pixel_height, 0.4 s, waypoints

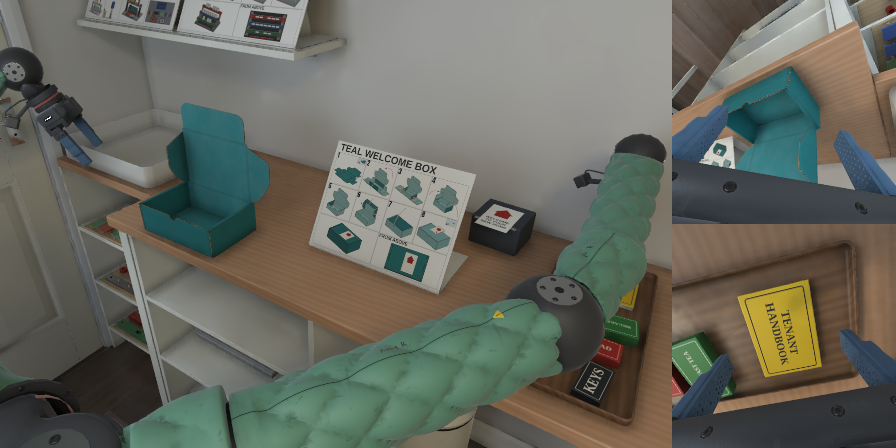R 563 567 855, 0 100 0, 55 0 83, 110. L -560 435 1061, 46 88 8, -21 2 98, 110. Base. Camera 661, 0 51 86, 100 -1 0

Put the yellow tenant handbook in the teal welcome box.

R601281019500500500500 L090149227 B500500500
